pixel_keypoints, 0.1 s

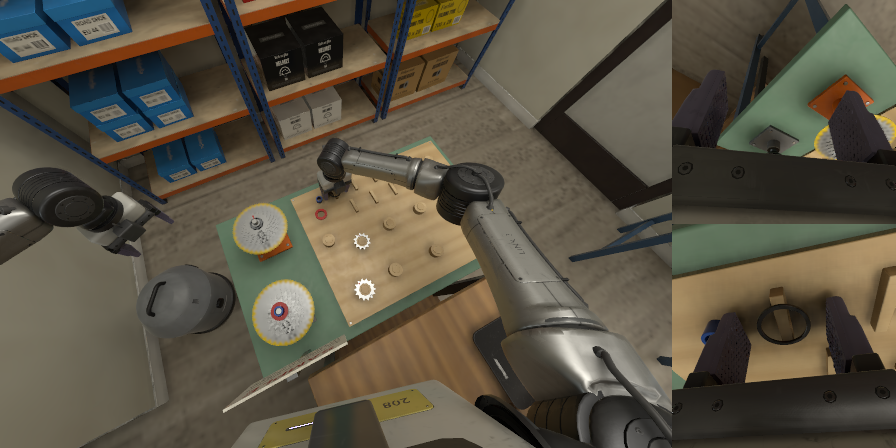R -5 -114 757, 0 36 93, 91 -40 15, 64. L -430 21 512, 0 36 93, 56 -77 30, 85. Base. Camera 688, 0 -36 -93

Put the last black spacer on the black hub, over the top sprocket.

R497417499490452503505443496 L260480500
